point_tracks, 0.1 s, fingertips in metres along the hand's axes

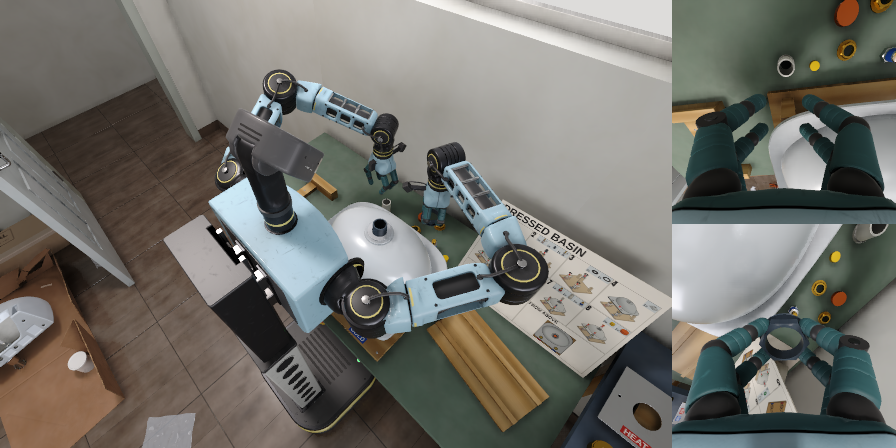R 275 -26 966, 8 57 82, 17 -82 55, 28, tips 20 -22 130, 19 23 131, -19 23 131, -19 -23 131. L 148 -134 1113, 6 58 81, 58 64 -50, 36, tips 19 26 131, 19 -26 131, -19 -26 131, -19 26 131. Base. Camera 1013, -7 -58 -81
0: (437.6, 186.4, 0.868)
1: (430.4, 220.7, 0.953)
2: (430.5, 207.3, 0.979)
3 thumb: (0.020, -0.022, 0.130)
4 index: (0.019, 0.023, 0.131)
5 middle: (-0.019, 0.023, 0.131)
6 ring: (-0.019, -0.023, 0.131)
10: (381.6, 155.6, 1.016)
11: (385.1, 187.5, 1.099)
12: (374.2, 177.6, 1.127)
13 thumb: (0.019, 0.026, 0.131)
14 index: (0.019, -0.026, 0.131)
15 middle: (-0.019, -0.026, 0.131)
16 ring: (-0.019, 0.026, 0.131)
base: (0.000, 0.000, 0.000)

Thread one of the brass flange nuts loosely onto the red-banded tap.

0: (419.1, 179.8, 0.817)
1: (414.6, 214.7, 0.905)
2: (411.8, 205.2, 0.925)
3 thumb: (0.019, 0.005, 0.118)
4 index: (0.019, -0.018, 0.107)
5 middle: (-0.019, -0.018, 0.107)
6 ring: (-0.019, 0.018, 0.107)
10: (404.6, 172.7, 1.003)
11: (406.8, 204.0, 1.085)
12: (395.7, 193.3, 1.114)
15 middle: (-0.019, -0.027, 0.132)
16 ring: (-0.019, 0.027, 0.131)
